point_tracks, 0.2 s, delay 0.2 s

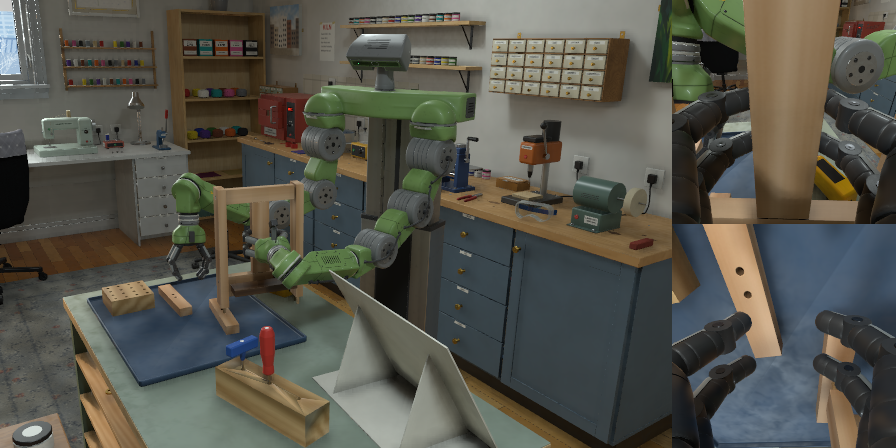R -431 149 1793, -2 99 12, 92 -3 40, 45, tips 19 -30 147, 18 31 146, -18 31 146, -18 -31 146. L -212 38 1698, -41 -29 86, 91 -10 40, 42, tips 19 31 143, 18 -27 144, -18 -27 144, -18 31 145. Base. Camera 747, 2 -96 -28
0: (187.9, 233.2, 1.778)
1: (177.2, 274.3, 1.780)
2: (199.5, 272.8, 1.806)
3: (0.019, -0.030, 0.147)
4: (0.018, 0.031, 0.146)
5: (-0.018, 0.031, 0.146)
6: (-0.018, -0.031, 0.146)
10: (272.8, 250.8, 1.595)
11: (269.4, 235.4, 1.711)
12: (247.9, 237.9, 1.685)
13: (0.019, 0.031, 0.143)
14: (0.018, -0.027, 0.144)
15: (-0.018, -0.027, 0.144)
16: (-0.018, 0.031, 0.145)
base: (0.000, 0.000, 0.000)

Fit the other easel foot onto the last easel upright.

0: (170.4, 242.4, 1.774)
1: (161.8, 283.1, 1.790)
2: (183.4, 279.0, 1.824)
3: (0.019, -0.031, 0.147)
10: (272.7, 250.3, 1.594)
11: (266.8, 235.1, 1.707)
12: (250.4, 237.0, 1.688)
13: (0.018, -0.017, 0.117)
14: (0.017, 0.031, 0.102)
15: (-0.019, 0.031, 0.101)
16: (-0.019, -0.032, 0.101)
